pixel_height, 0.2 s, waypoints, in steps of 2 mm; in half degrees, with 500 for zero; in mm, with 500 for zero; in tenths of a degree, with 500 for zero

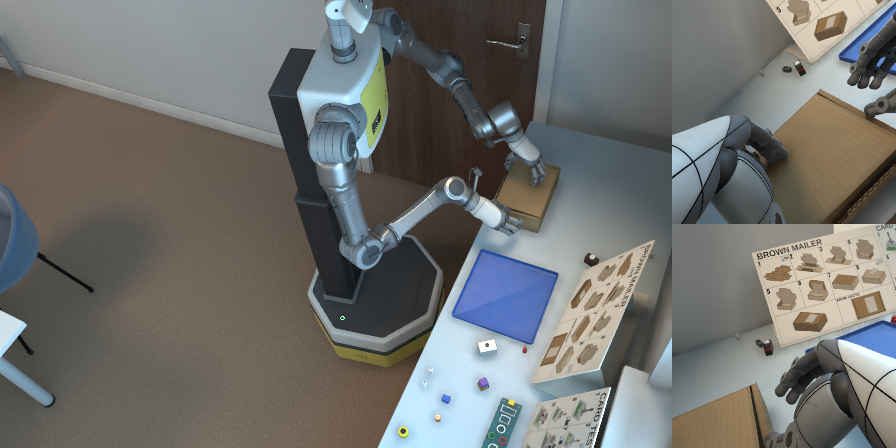R 297 1721 1269, 64 70 34, 45 2 -89, 40, tips 14 23 133, 25 79 135, 7 79 135, -12 79 131. L 346 1708 1424, -10 99 8, -80 -13 58, 85, tips 11 -3 134, 25 -102 136, 7 -106 135, -11 -99 131. Base. Camera 2587, -12 79 60, 99 15 0

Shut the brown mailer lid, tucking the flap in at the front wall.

R512215432500500500513t498487501i500500500m500500500r500500500 L520174439500500500504t499505500i500498500m500504501r500495500 B500500500
